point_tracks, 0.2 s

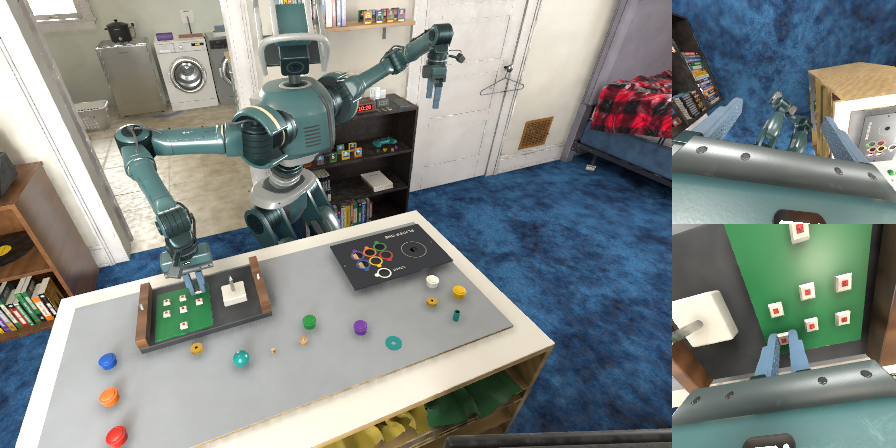R -357 165 928, 3 81 58, -94 23 -27, 14. L 344 -444 1287, 2 81 58, -2 58 -81, 110. Base. Camera 1573, -2 -81 -58
0: (183.7, 251.4, 0.858)
1: (203.3, 285.3, 0.933)
2: (189.5, 289.0, 0.924)
10: (436.1, 62.7, 1.217)
11: (435.1, 104.4, 1.234)
12: (427.9, 93.4, 1.340)
base: (0.000, 0.000, 0.000)

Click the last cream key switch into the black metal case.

0: (183.7, 251.4, 0.858)
1: (206.3, 284.5, 0.935)
2: (186.4, 289.8, 0.921)
10: (436.1, 62.8, 1.218)
11: (435.1, 104.5, 1.234)
12: (427.9, 93.5, 1.340)
